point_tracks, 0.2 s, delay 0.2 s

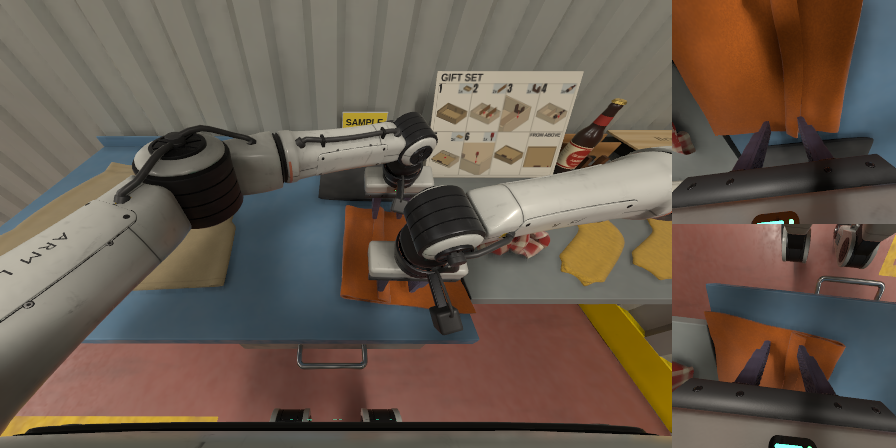R 122 122 454, 6 48 88, -100 -1 7, 51. L 132 -28 586, 6 40 92, -100 0 7, 51. Base. Head 0 49. Camera 1282, 0 -66 -75
0: (409.0, 265.2, 0.349)
1: (413.4, 284.2, 0.452)
2: (377.7, 283.3, 0.457)
10: (394.1, 187.1, 0.476)
11: (372.2, 212.2, 0.589)
12: (399.8, 212.3, 0.584)
base: (0.000, 0.000, 0.000)
head: (0.000, 0.850)

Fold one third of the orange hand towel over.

0: (394.0, 258.8, 0.360)
1: (403.1, 282.7, 0.458)
2: (368.0, 282.2, 0.464)
10: (385.8, 184.2, 0.486)
11: (366.8, 213.7, 0.593)
12: (394.2, 213.4, 0.587)
head: (0.001, 0.850)
